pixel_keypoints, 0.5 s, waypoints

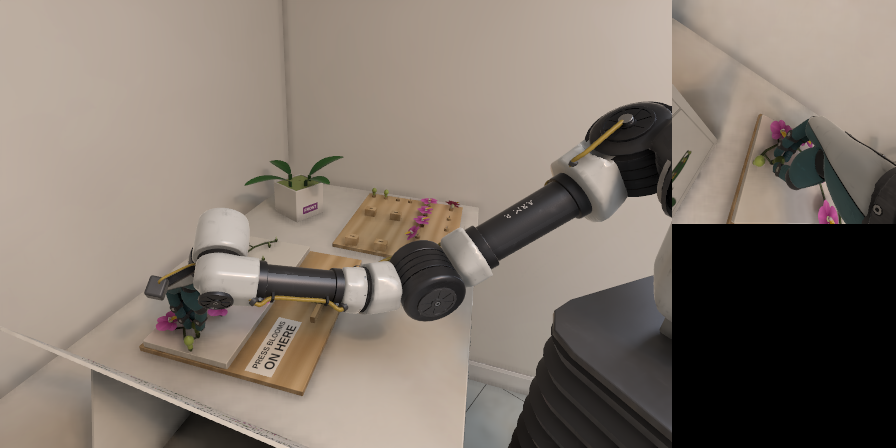R -250 173 669, 4 87 49, -84 -23 48, 6, tips 15 35 124, 23 56 126, 6 56 125, -10 43 56, -22 42 51. Base. Camera 1333, 2 -89 -46

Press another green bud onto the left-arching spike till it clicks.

R344568507364652509356647504t505525490i497485493m499493497r499500500l501499501 B500500500
